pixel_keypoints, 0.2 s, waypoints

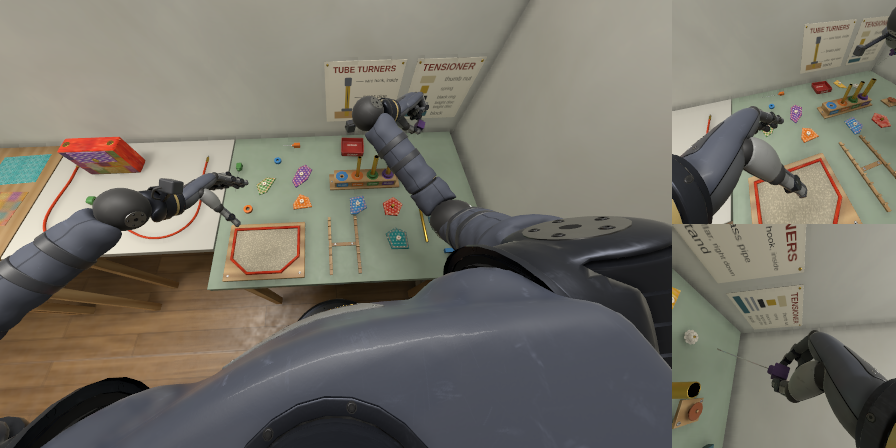R 241 -290 655, 75 32 57, 29 -94 15, 8, tips 16 30 124, 16 62 126, 7 45 63, -10 43 56, -22 42 51. L -245 -57 568, 56 34 75, 4 90 -44, 96, tips 15 12 123, 21 -106 124, 4 -106 125, -13 -107 122, -28 -104 102. Base. Camera 1499, 0 -43 -90

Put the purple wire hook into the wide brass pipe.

R547315490576355480576346481t501512497i502488497m500500500r500500500l501499501 L354430500 B500500500
